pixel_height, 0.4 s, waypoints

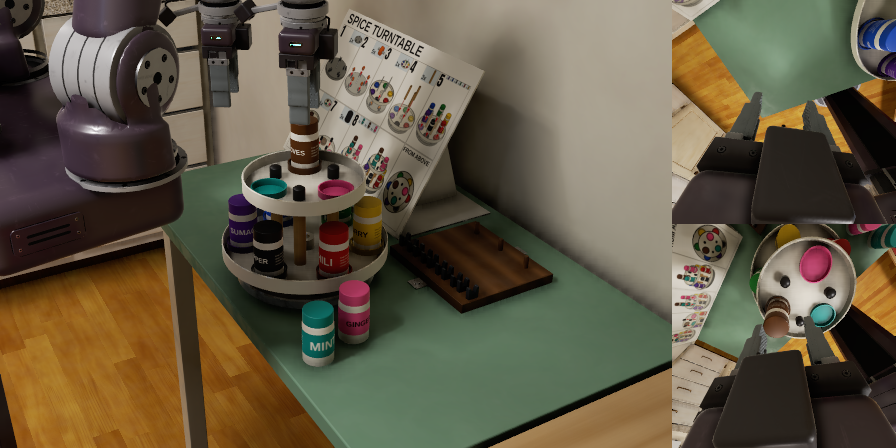R -43 452 1166, 0 100 1, -19 1 -98, 55. L -182 503 1369, 1 100 0, -8 0 -100, 60. Base. Camera 704, 0 48 88, 100 0 0

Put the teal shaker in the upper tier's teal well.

R305114259500500500500 L225091200500500500500 B500500500
